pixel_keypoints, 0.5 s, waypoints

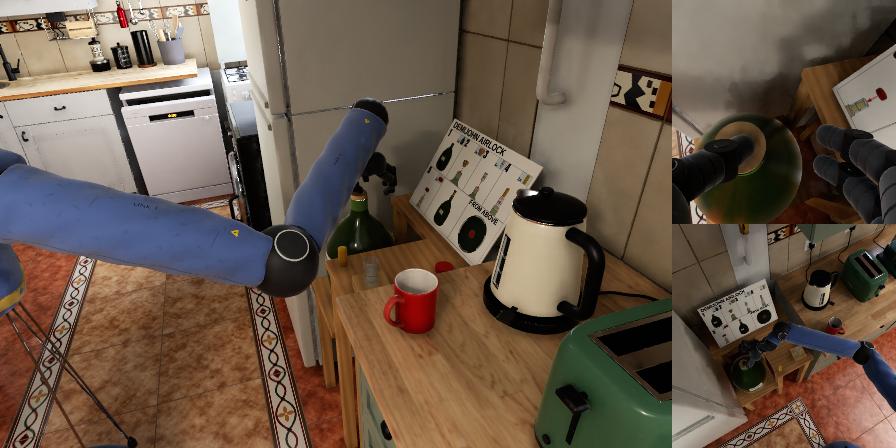R 105 -107 1338, 21 40 89, 98 -10 -18, 54, tips 0 -38 176, 15 38 178, -15 39 178. Base. Camera 716, -6 -86 -50

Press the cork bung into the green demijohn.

R528410480524444481545440482t500507499i500493499m500492499 B500500500
